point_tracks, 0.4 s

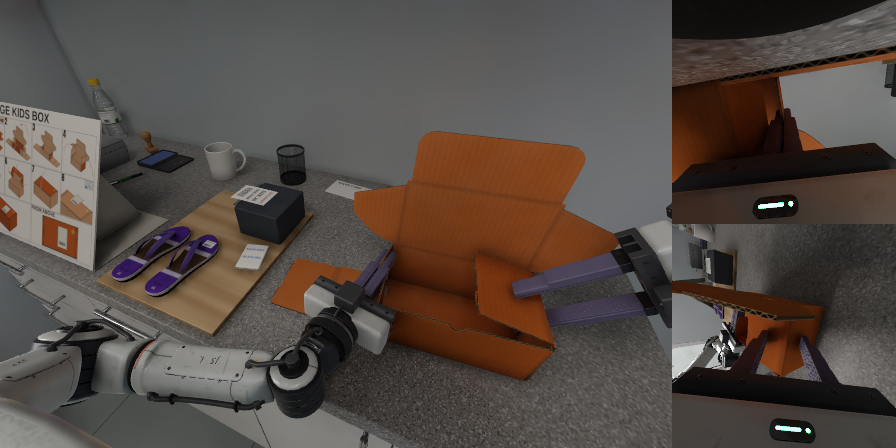R 291 117 423, -70 40 59, 65 70 29, 60. L 93 64 524, 54 -47 70, -84 -33 42, 2. Base. Head 25 38. Camera 445, 0 -79 -62
0: (642.0, 279.9, 0.352)
1: (520.5, 285.5, 0.411)
2: (545.1, 319.7, 0.435)
10: (353.9, 302.1, 0.440)
11: (380.8, 255.8, 0.529)
12: (391.9, 260.4, 0.520)
base: (0.000, 0.000, 0.000)
head: (0.437, 0.662)

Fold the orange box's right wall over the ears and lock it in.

0: (606.6, 269.2, 0.358)
1: (505.5, 299.1, 0.434)
2: (541.2, 321.3, 0.438)
10: (354.7, 302.3, 0.440)
11: (382.1, 256.3, 0.528)
12: (392.2, 260.5, 0.519)
